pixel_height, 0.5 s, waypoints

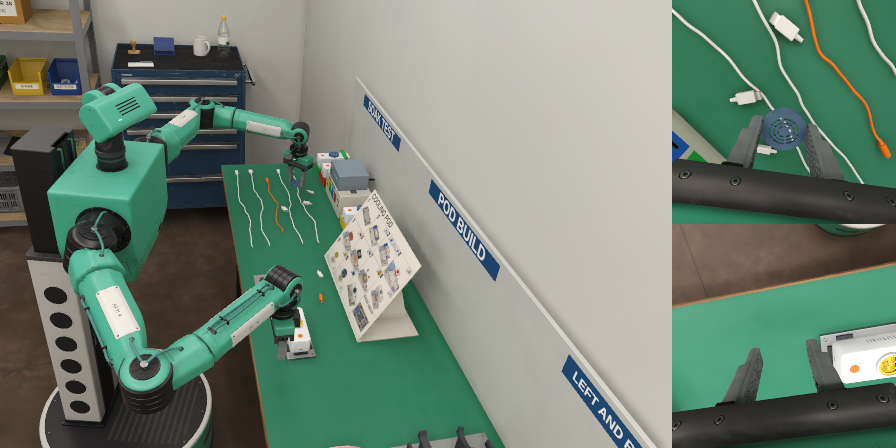R -43 1055 1044, 0 100 0, -24 0 97, 47. L -53 1084 1982, 0 100 0, -86 0 51, 44. Base. Camera 1167, 5 54 84, 100 -10 0

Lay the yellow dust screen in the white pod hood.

R270365112499500500500 L296201083499519500490 B500500499
